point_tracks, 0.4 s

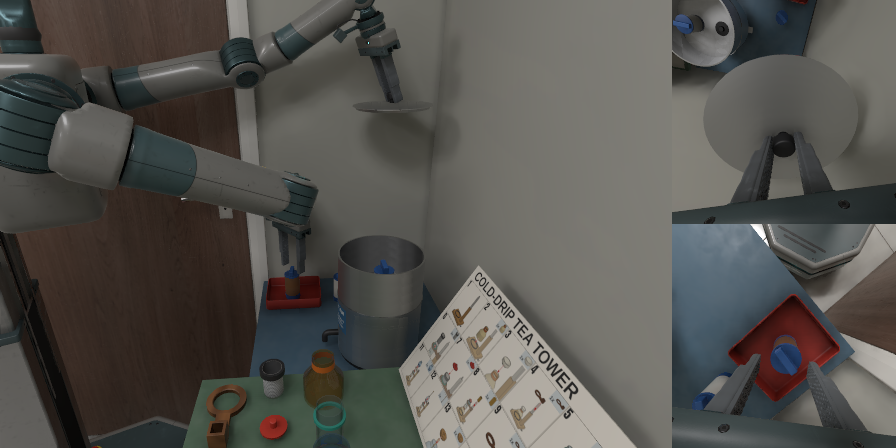R -134 128 1251, 0 92 39, -71 -27 65, 66. L 153 -340 1066, 36 78 50, -42 -35 84, 29. Base. Camera 659, 0 -92 -39
0: (290.3, 228.7, 1.205)
1: (301.0, 268.6, 1.223)
2: (283.4, 259.3, 1.279)
10: (378.5, 50.4, 1.005)
11: (387.6, 94.8, 1.086)
12: (397.5, 96.2, 1.045)
base: (0.000, 0.000, 0.000)

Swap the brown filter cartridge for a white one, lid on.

0: (321.6, 221.8, 1.187)
1: (333.1, 262.2, 1.207)
2: (311.7, 253.4, 1.261)
10: (378.5, 50.0, 1.004)
11: (390.3, 94.8, 1.074)
12: (394.6, 95.4, 1.056)
